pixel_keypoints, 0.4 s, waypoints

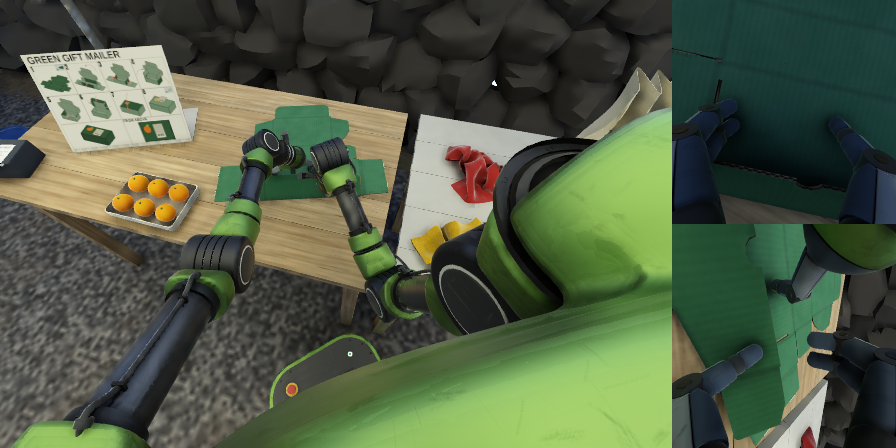R -28 -169 886, -5 -35 94, 0 -94 -35, 44, tips 0 -31 134, 12 30 131, -12 30 131. L -147 -181 940, -12 10 99, 98 -15 14, 101, tips 0 60 145, 12 -58 146, -12 -58 146. Base. Head -29 60. Camera 1545, 0 -50 -87

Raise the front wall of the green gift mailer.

R493415453490418461490378441t500481505i500500500m500500500 L456407517471424515440427513t500493502i500500500m500499500 B500500500
